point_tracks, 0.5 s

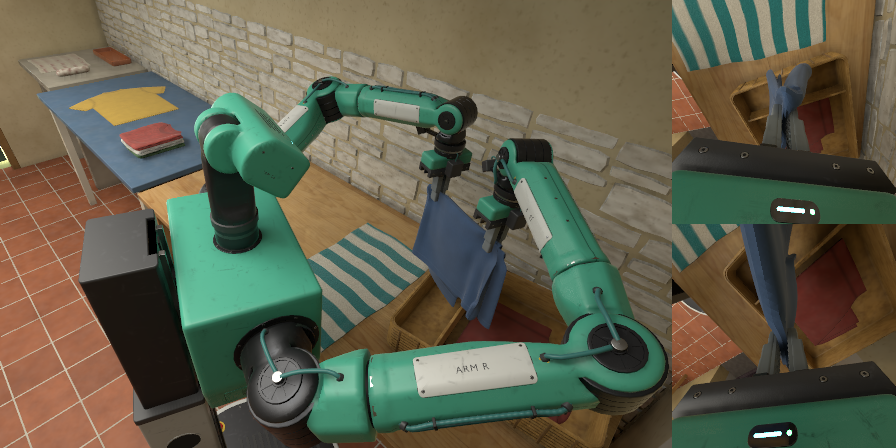R 332 45 845, -4 78 62, 92 -21 32, 10. L 255 -72 990, -3 78 62, 93 -21 31, 7. Base. Camera 915, 4 -78 -62
0: (508.4, 197.6, 0.771)
1: (485.2, 245.5, 0.841)
2: (496.5, 242.4, 0.850)
10: (446.8, 150.9, 0.915)
11: (441.5, 193.1, 0.994)
12: (432.4, 195.1, 0.985)
base: (0.000, 0.000, 0.000)

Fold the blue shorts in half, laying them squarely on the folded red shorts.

0: (522.4, 203.0, 0.761)
1: (501.3, 249.7, 0.835)
2: (510.7, 245.7, 0.843)
10: (453.9, 155.5, 0.901)
11: (449.9, 196.2, 0.983)
12: (441.7, 199.0, 0.976)
